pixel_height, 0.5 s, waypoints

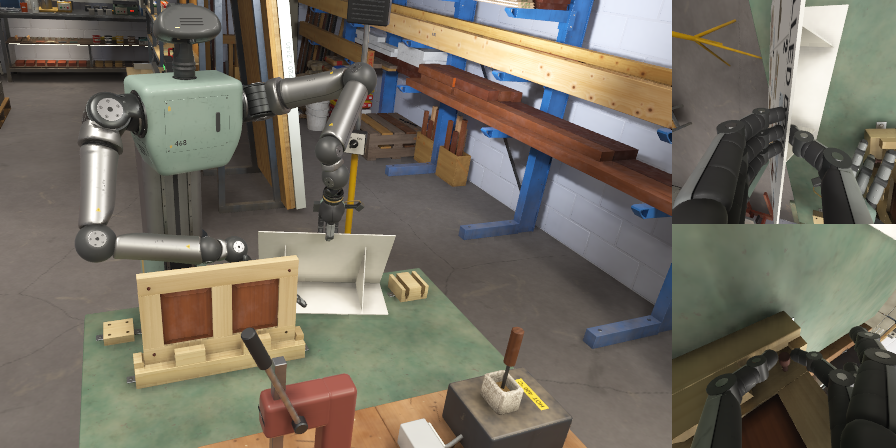R -94 948 1296, 59 75 -30, 80 -50 34, 14, tips 0 -16 144, 23 79 144, 0 15 146, -23 80 145. L 33 771 1491, -2 95 31, 8 31 -95, 0, tips 0 9 145, 23 -7 146, 0 -7 146, -23 -7 146. Base. Camera 1033, 3 44 90, 100 -7 0

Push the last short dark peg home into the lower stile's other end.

R276313085500500500503t500498500i500517490m500500500r500520487 L327234261500500500500t500478487i500512495m500511495r500511495 B501500500
